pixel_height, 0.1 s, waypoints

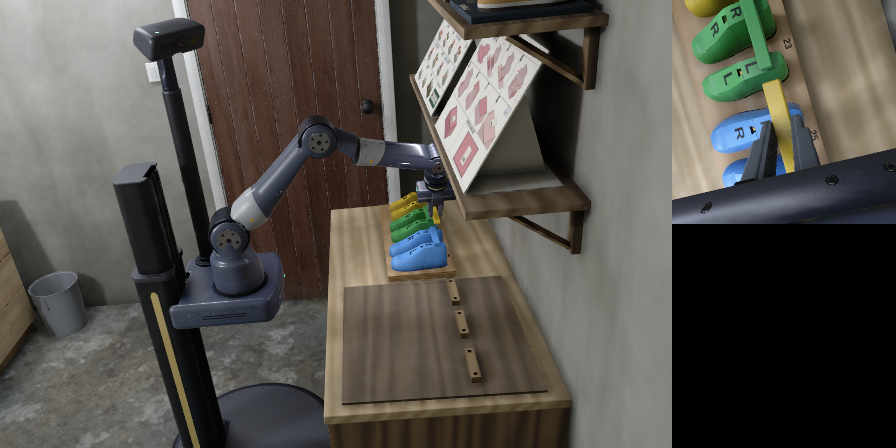R 215 848 1679, 0 93 37, 100 0 -2, 17. Base. Camera 1005, -5 45 89, 99 10 0

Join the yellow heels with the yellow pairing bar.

R433207157499500500483 B500500500
